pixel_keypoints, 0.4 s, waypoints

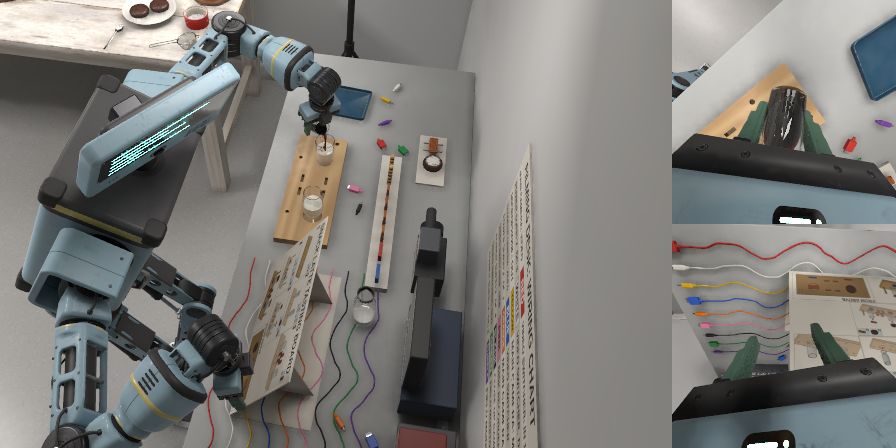R -194 327 1315, 11 59 80, -11 -80 60, 72. L -60 -285 1926, -14 42 90, 86 -40 32, 46. Base. Camera 1492, 2 -59 -80

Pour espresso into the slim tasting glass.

R389703500 L484320500487350499470360501 B500500500
